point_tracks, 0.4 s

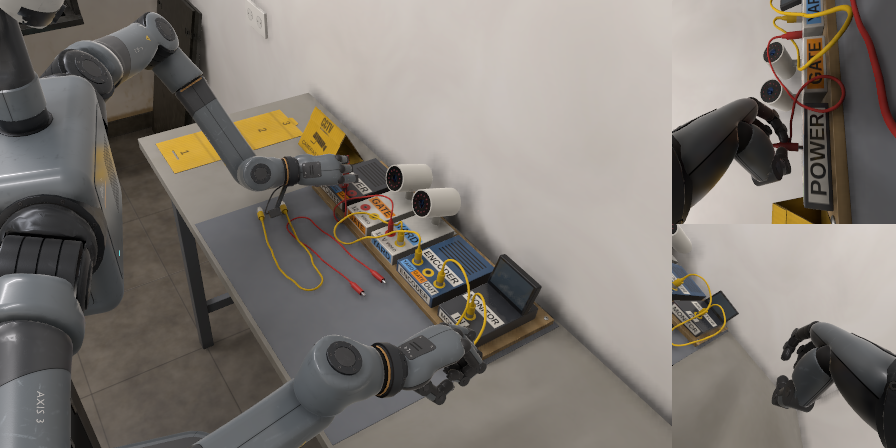R 171 209 860, 58 61 55, 68 -73 9, 13, tips 17 26 108, 26 66 109, 6 44 75, -13 40 67. L 25 -114 1445, 53 -11 84, -84 4 54, 0, tips 14 -35 108, 25 -54 110, 6 -45 63, -14 -43 56. Base. Camera 927, 1 -76 -65
0: (415.6, 331.3, 0.794)
1: (452.2, 385.3, 0.859)
2: (467.9, 367.4, 0.862)
3: (0.017, 0.026, 0.108)
4: (0.026, 0.066, 0.109)
5: (0.006, 0.044, 0.075)
6: (-0.013, 0.040, 0.067)
10: (316.6, 175.3, 1.344)
11: (342.2, 173.4, 1.450)
12: (349.6, 172.7, 1.440)
13: (0.014, -0.035, 0.108)
14: (0.025, -0.054, 0.110)
15: (0.006, -0.045, 0.063)
16: (-0.014, -0.043, 0.056)
base: (0.000, 0.000, 0.000)

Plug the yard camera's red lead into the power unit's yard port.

0: (415.3, 331.1, 0.795)
1: (452.0, 385.2, 0.859)
2: (467.9, 367.1, 0.862)
4: (0.026, 0.067, 0.109)
10: (314.6, 176.9, 1.348)
11: (340.2, 175.0, 1.454)
12: (347.6, 174.3, 1.443)
13: (0.021, -0.058, 0.093)
14: (0.023, -0.030, 0.091)
16: (-0.013, -0.043, 0.056)
